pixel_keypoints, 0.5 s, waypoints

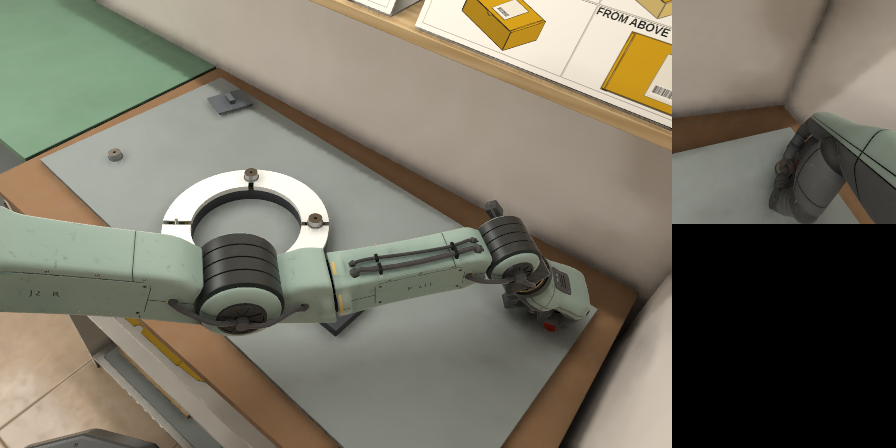R 334 139 897, -4 50 87, 100 6 1, 12, tips 22 34 129, 23 76 131, 8 53 81, -13 48 73. Base. Camera 1510, 5 -69 -72

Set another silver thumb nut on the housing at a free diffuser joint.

R704543462667594464679592468t501507497i501493497m500501496r500502495 B500500500
